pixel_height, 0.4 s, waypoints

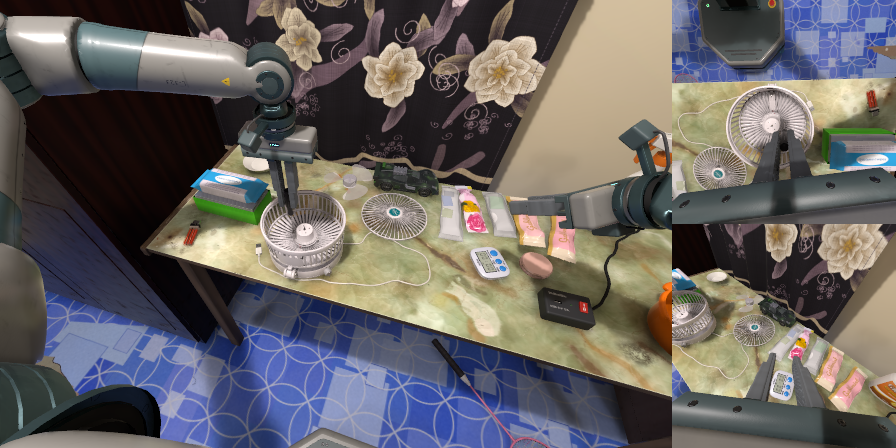R 346 401 403, -21 71 67, 95 0 30, 30. L -101 457 476, 0 100 0, -98 0 18, 14. Base. Head 17 48. Camera 615, 0 75 67, 100 0 0

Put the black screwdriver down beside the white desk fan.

R513204220508463466500 L294172234498501494487 B500500500
